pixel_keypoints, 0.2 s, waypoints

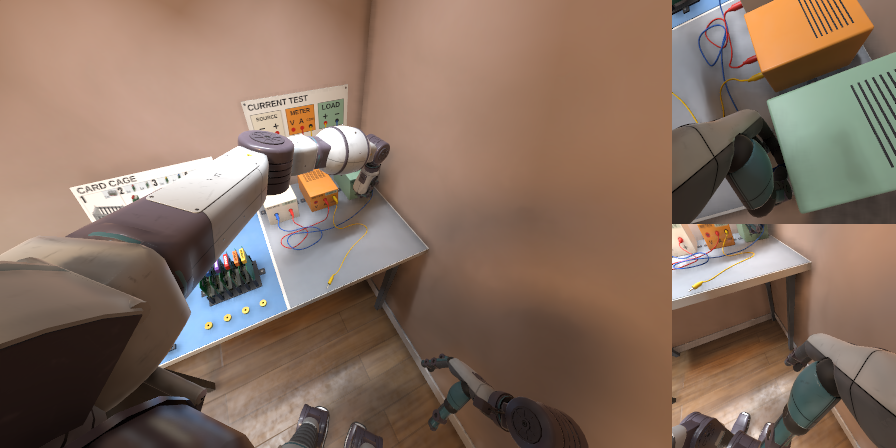R 255 446 600, -54 68 50, 25 -44 86, 119, tips 21 -14 152, 30 130 154, 6 130 154. L 160 -155 1025, 48 18 86, 62 -76 -19, 0, tips 22 -44 133, 27 -68 136, 9 -56 78. Base. Head 19 49. Camera 724, 0 -65 -76

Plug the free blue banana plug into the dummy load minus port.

R631723501598793499591709500t500500500i500500500m500500500 L528444483537448490534454491t499500499i500499500m500501501 B500500500
